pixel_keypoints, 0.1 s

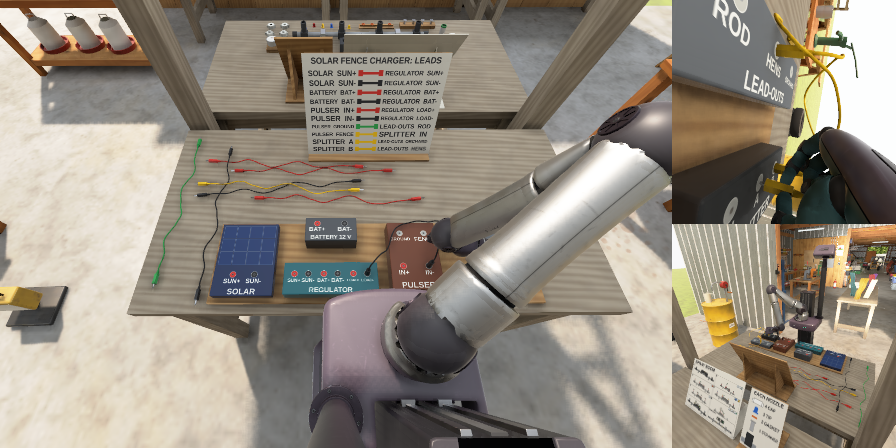R 447 129 743, 52 82 25, 76 -57 30, 1, tips 15 35 107, 18 56 110, 6 46 62, -10 43 56, -22 42 51. Base. Head 0 62. Camera 1642, 0 -47 -88

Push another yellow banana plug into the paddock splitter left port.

R647518507662574510665569506t507523483i507475478m500500500r500500500l501500501 B500500500
